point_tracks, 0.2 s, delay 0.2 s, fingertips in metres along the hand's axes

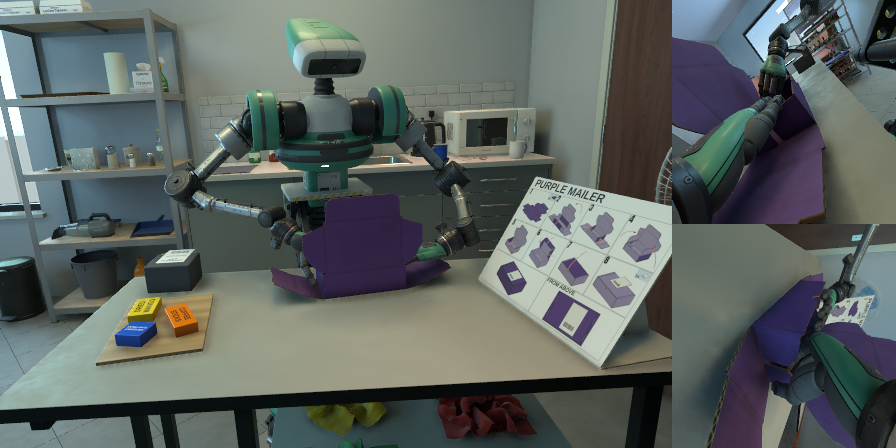R -36 145 1123, 20 83 -52, 95 -5 30, 26, tips 15 26 125, 21 68 126, 4 67 125, -12 68 121, -28 69 109. L 177 151 1197, -44 88 17, 87 36 33, 29, tips 52 -104 75, 27 -144 97, 4 -154 102, -18 -145 97, -39 -123 86. Base. Camera 456, -5 -97 -25
0: (312.7, 240.0, 1.186)
1: (312.2, 280.7, 1.116)
2: (329.6, 279.1, 1.130)
3 thumb: (0.015, 0.026, 0.125)
4 index: (0.021, 0.068, 0.126)
5 middle: (0.004, 0.067, 0.125)
6 ring: (-0.012, 0.068, 0.121)
7 little: (-0.028, 0.069, 0.109)
10: (420.8, 239.8, 1.177)
11: (407.6, 281.4, 1.205)
12: (392.7, 275.6, 1.189)
13 thumb: (0.052, -0.104, 0.075)
14 index: (0.027, -0.144, 0.097)
15 middle: (0.004, -0.154, 0.102)
16 ring: (-0.018, -0.145, 0.097)
17 little: (-0.039, -0.123, 0.086)
base: (0.000, 0.000, 0.000)

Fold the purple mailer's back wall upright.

0: (312.9, 240.5, 1.184)
1: (312.5, 281.3, 1.115)
2: (329.9, 279.7, 1.129)
5 middle: (0.004, 0.067, 0.126)
7 little: (-0.028, 0.070, 0.109)
10: (420.5, 245.6, 1.180)
11: (407.6, 286.2, 1.215)
12: (392.8, 281.1, 1.197)
13 thumb: (0.050, -0.104, 0.077)
14 index: (0.026, -0.143, 0.097)
15 middle: (0.004, -0.153, 0.102)
16 ring: (-0.018, -0.144, 0.097)
17 little: (-0.040, -0.119, 0.087)
